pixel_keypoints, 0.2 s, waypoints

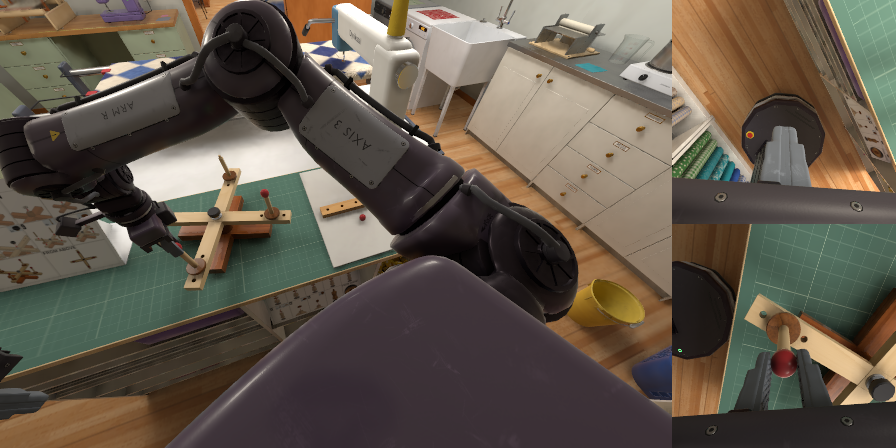R -370 52 512, -1 59 81, -62 -64 45, 23. L -419 244 306, -1 58 81, 27 -78 56, 0. Base. Head -44 54. Camera 655, 0 -59 -81

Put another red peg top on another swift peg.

R303486509341539518339530498 L099775502202751501187777501 B500500500 E502500
